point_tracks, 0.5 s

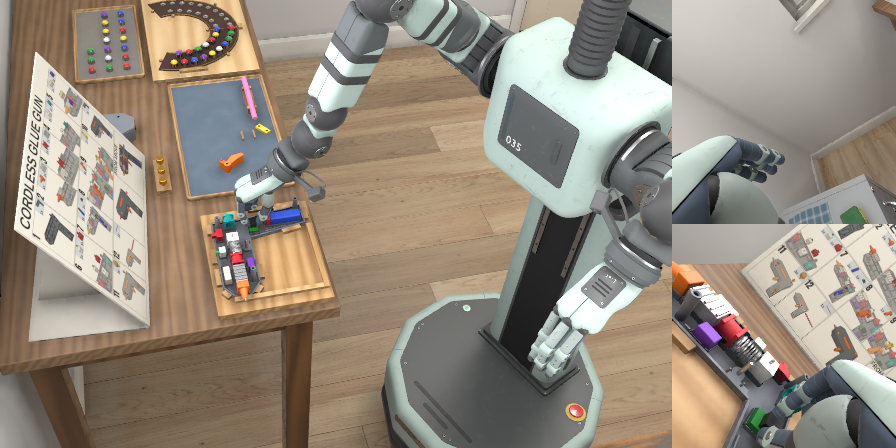R -150 -6 1448, -10 70 70, -97 7 -22, 1, tips 13 30 104, 13 49 105, 6 37 53, -8 37 47. L 279 138 971, -4 68 73, 80 -42 43, 81, tips 13 10 103, 18 -89 104, 3 -89 105, -11 -90 102. Base. Camera 1096, 4 -68 -73
0: (254.0, 170.0, 1.363)
1: (257.6, 219.3, 1.450)
2: (246.2, 220.1, 1.445)
3: (0.013, 0.030, 0.104)
4: (0.013, 0.049, 0.105)
5: (0.006, 0.037, 0.053)
6: (-0.008, 0.037, 0.047)
10: (592.0, 274.3, 0.883)
11: (591.8, 317.5, 0.993)
12: (535.8, 357.0, 0.949)
13: (0.013, 0.010, 0.103)
14: (0.018, -0.089, 0.104)
15: (0.003, -0.089, 0.105)
16: (-0.011, -0.090, 0.102)
base: (0.000, 0.000, 0.000)

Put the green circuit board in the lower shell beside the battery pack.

0: (254.6, 172.1, 1.366)
1: (257.9, 221.2, 1.453)
2: (246.9, 222.0, 1.449)
3: (0.015, 0.046, 0.098)
4: (0.016, 0.031, 0.098)
10: (591.9, 274.1, 0.883)
11: (591.9, 317.4, 0.993)
12: (535.9, 357.0, 0.949)
